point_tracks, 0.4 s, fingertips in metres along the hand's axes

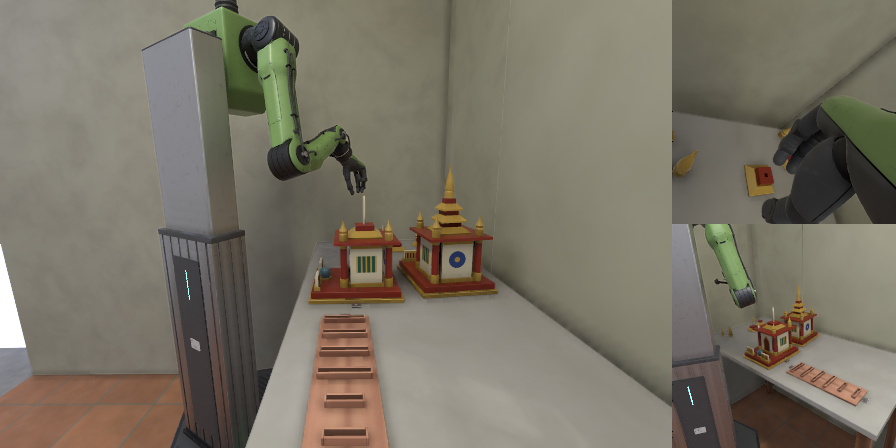R 75 -128 1144, 17 97 18, 61 -24 75, 34, tips 15 22 125, 23 71 126, 6 71 125, -10 40 66. Base. Camera 354, -3 -98 -19
0: (349.9, 157.2, 1.123)
1: (350.9, 190.4, 1.124)
2: (358.9, 188.1, 1.165)
3 thumb: (0.015, 0.022, 0.125)
4 index: (0.023, 0.071, 0.126)
5 middle: (0.006, 0.071, 0.125)
6 ring: (-0.010, 0.040, 0.066)
base: (0.000, 0.000, 0.000)

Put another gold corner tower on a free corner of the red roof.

0: (350.0, 166.1, 1.170)
1: (349.8, 197.9, 1.170)
2: (357.2, 195.9, 1.212)
4 index: (0.023, 0.072, 0.126)
